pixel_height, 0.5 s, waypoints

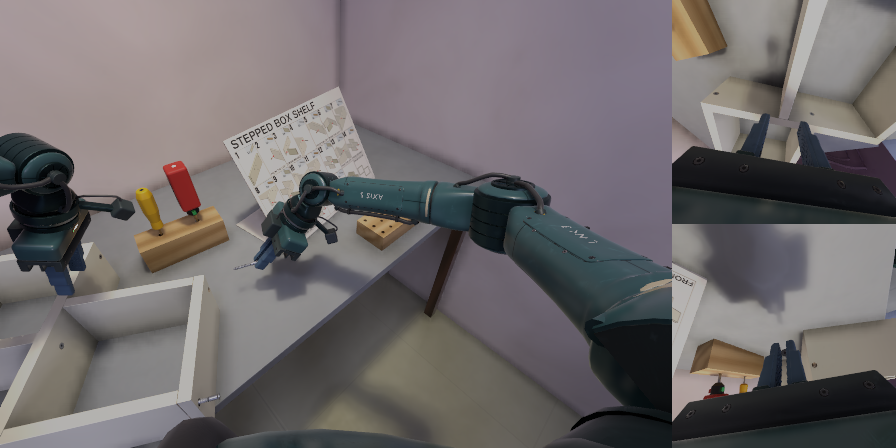R -156 494 435, -62 78 -14, 29 6 -96, 8. L -429 403 321, -28 96 -6, 22 0 -98, 40. Base. Head -22 42. Camera 581, 0 67 74, 100 0 0

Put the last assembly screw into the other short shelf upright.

R252267079491507508492 L070275178500500500500 B500500500
